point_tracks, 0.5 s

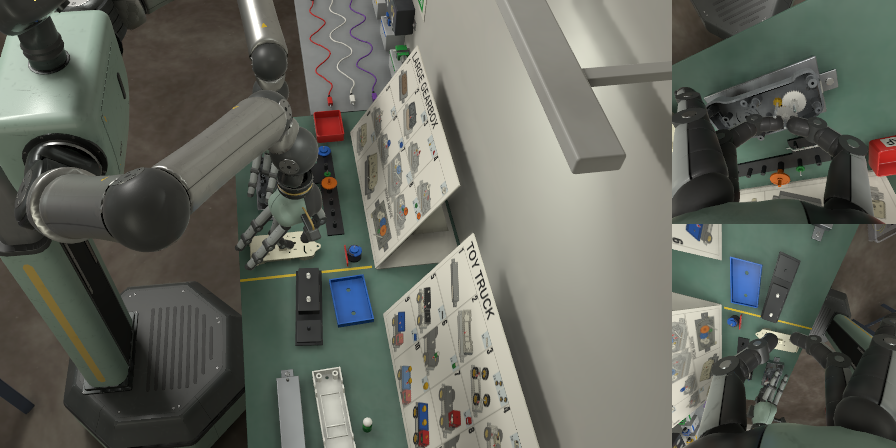R -71 28 1248, -2 61 79, -89 35 -30, 14, tips 0 -16 145, 23 102 130, 0 15 146, -23 102 129. L -146 -131 1613, -3 63 77, 29 -73 61, 3, tips 0 12 129, 23 -95 136, 0 -8 131, -23 -100 132. Base. Camera 1251, 0 -60 -80
0: (294.7, 196.1, 1.153)
1: (304.5, 234.9, 1.253)
2: (287.9, 241.4, 1.243)
3: (0.000, -0.016, 0.145)
4: (0.023, 0.102, 0.130)
5: (0.000, 0.015, 0.146)
6: (-0.023, 0.102, 0.129)
10: (271.8, 130.6, 1.520)
11: (275.4, 164.6, 1.620)
12: (272.0, 171.2, 1.606)
13: (0.000, 0.012, 0.129)
14: (0.023, -0.095, 0.136)
15: (0.000, -0.008, 0.131)
16: (-0.023, -0.100, 0.132)
base: (0.000, 0.000, 0.000)

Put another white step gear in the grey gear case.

0: (294.6, 196.1, 1.153)
1: (304.5, 234.8, 1.253)
2: (287.8, 241.4, 1.243)
3: (0.000, -0.016, 0.144)
10: (271.9, 131.0, 1.521)
11: (276.1, 163.8, 1.623)
12: (271.6, 172.6, 1.604)
13: (0.000, 0.017, 0.129)
14: (0.023, -0.098, 0.133)
15: (0.000, -0.015, 0.131)
16: (-0.023, -0.101, 0.131)
